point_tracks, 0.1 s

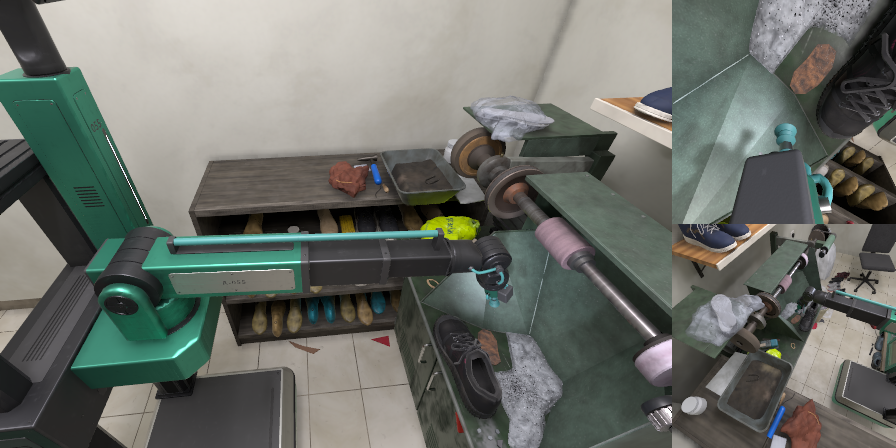R 406 203 823, 35 70 62, -71 63 -31, 40. Camera 823, 0 -77 -63
0: (491.1, 274.1, 0.748)
1: (499.8, 294.1, 0.832)
2: (486.8, 310.7, 0.813)

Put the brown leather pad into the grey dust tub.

0: (496.6, 293.0, 0.755)
1: (500.5, 311.8, 0.843)
2: (491.3, 329.8, 0.816)
